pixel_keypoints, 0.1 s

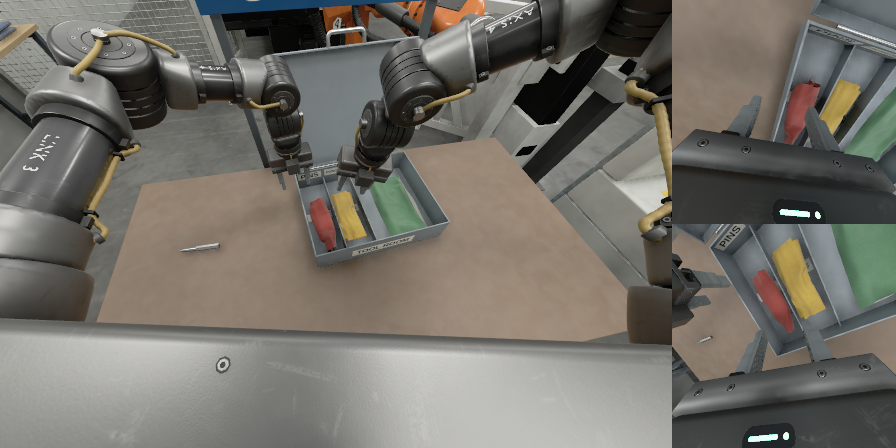R 39 -93 577, -22 36 91, 97 13 19, 50. L -122 -125 691, -1 53 85, 95 -25 16, 62. Base. Head 2 58. Camera 1493, 0 -53 -85

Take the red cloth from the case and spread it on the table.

R519421531495464524522465521 L460387510479430507454439509 B500500500 E501500
